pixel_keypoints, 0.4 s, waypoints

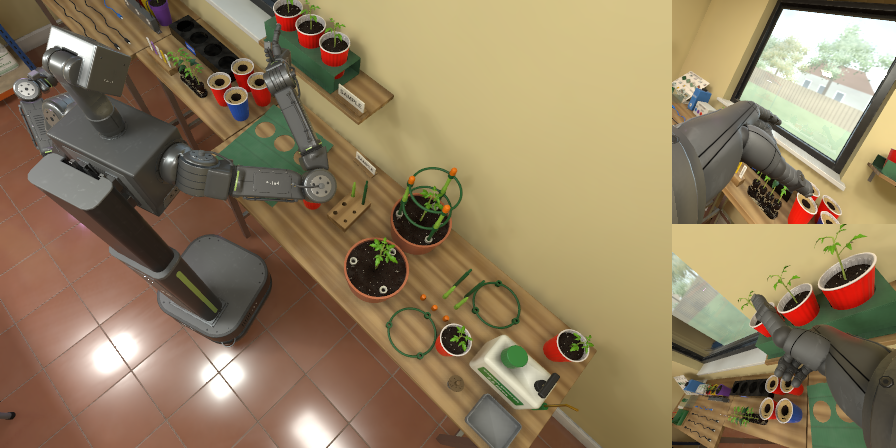R -204 -512 1174, -71 -46 53, 70 -46 54, 0, tips 87 55 52, 17 31 94, 5 34 93, -8 32 89, -23 62 91. L -812 -541 1282, 93 -19 31, 23 97 -10, 61, tips 13 11 103, 13 -89 104, 5 -36 63, -8 -33 56, -18 -33 51. Base. Camera 2091, 3 -44 -90

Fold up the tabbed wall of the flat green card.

R458258500429244500435241500i499500500m500500500r500500500l500500500 L208253499253269499248231499t500500500i500500500m500499500r500500501l500500500 B517546522
